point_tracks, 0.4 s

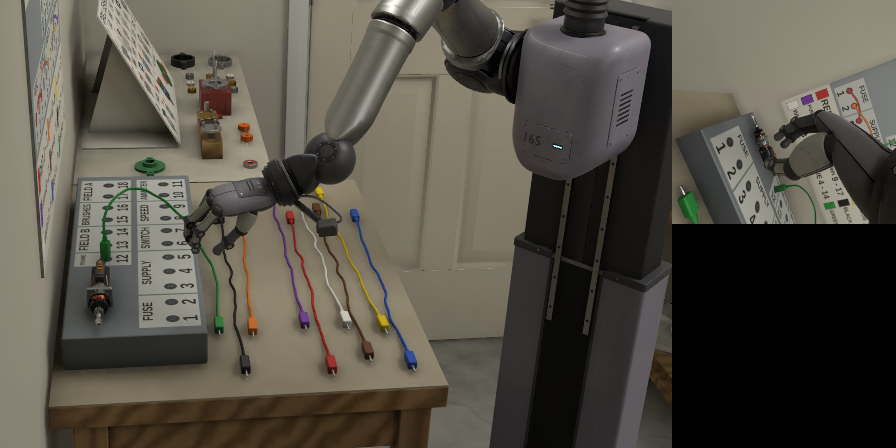R -172 29 1501, -52 73 45, -79 -20 -58, 23, tips 12 21 105, 20 57 105, 5 57 105, -8 34 55. Base. Camera 1700, 5 -90 -42
0: (250.3, 178.0, 1.447)
1: (220.3, 247.7, 1.514)
2: (192.8, 241.5, 1.488)
3: (0.012, 0.021, 0.105)
4: (0.020, 0.057, 0.105)
5: (0.005, 0.057, 0.105)
6: (-0.008, 0.034, 0.055)
base: (0.000, 0.000, 0.000)

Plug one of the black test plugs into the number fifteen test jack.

0: (249.7, 198.8, 1.440)
1: (252.0, 286.8, 1.480)
2: (219.5, 284.3, 1.467)
3: (0.012, 0.021, 0.104)
